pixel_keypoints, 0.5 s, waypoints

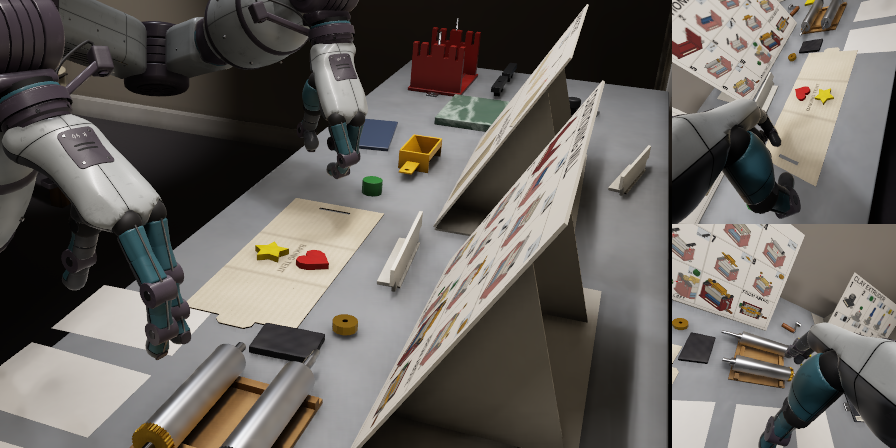R -195 68 748, -4 91 42, 76 30 -58, 119, tips 21 -14 152, 30 130 154, 6 130 155. L -19 -90 1207, -17 81 57, -47 -57 67, 29, tips 24 -24 133, 25 -92 135, 9 -54 93. Camera 1299, 4 -91 -42

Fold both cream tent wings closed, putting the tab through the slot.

R275427500241573500334654500 L508285558478369556497397565t500500500i500500500m499500500
